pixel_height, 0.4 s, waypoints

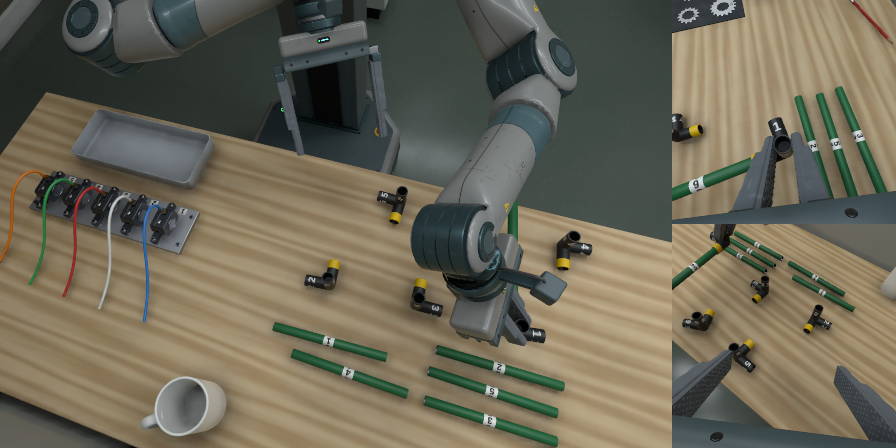R -31 574 407, 14 77 -63, -98 0 -21, 128. L 222 630 104, 50 84 -22, -39 -1 -92, 20. Camera 737, -6 91 40, 100 7 0

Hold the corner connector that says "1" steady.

R340137163 L416283120500477499480
